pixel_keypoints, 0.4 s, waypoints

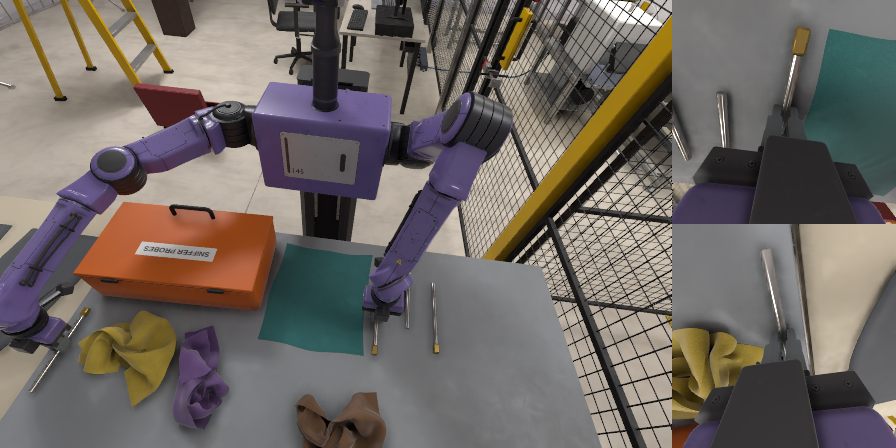R -666 291 743, -16 65 75, -98 -21 -3, 11. L 110 247 824, -4 62 78, -99 -14 6, 11. Base. Camera 1657, 4 -62 -78

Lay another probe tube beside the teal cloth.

R188640468223673472214670472 L549600475537629477544631478
